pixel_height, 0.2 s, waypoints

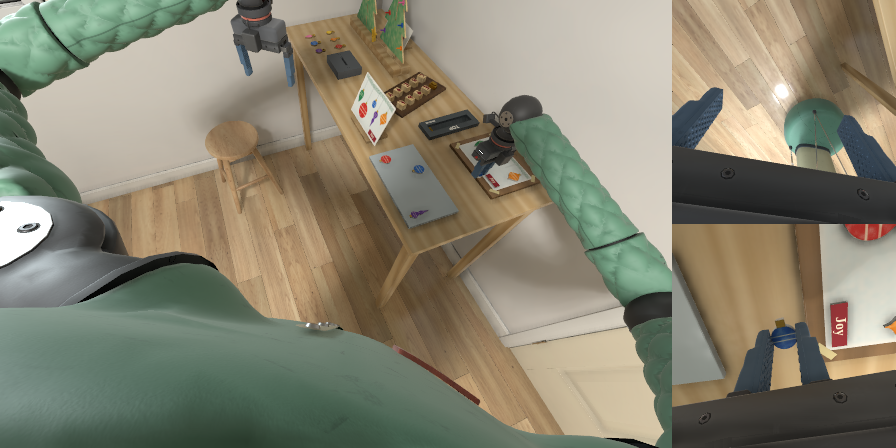R 443 655 555, -1 100 0, 92 1 40, 22. L -167 412 663, 0 100 0, 93 0 -38, 110. Base. Head 22 60. Camera 720, 0 87 49, 100 0 0

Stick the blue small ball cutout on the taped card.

R484167064500534499496 L268074308 E499500
